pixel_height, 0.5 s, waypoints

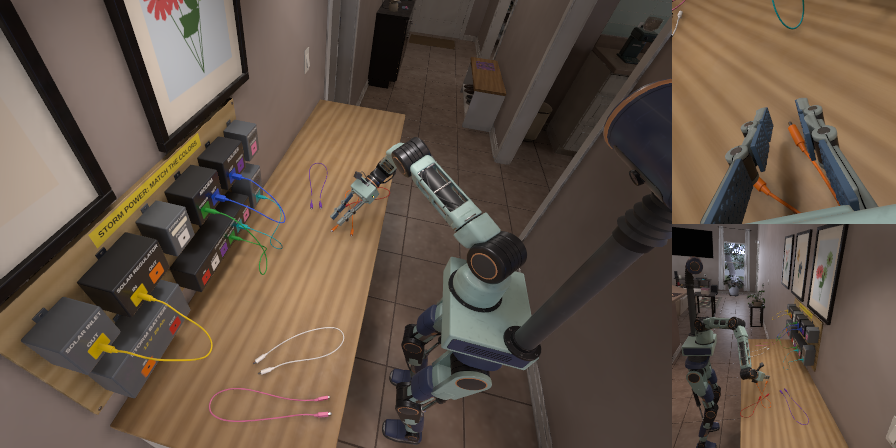R 73 925 942, -66 54 -53, -63 0 78, 30. Base. Camera 992, 5 71 70, 100 -7 0

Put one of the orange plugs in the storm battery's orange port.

R336222032500472501500 B500500500
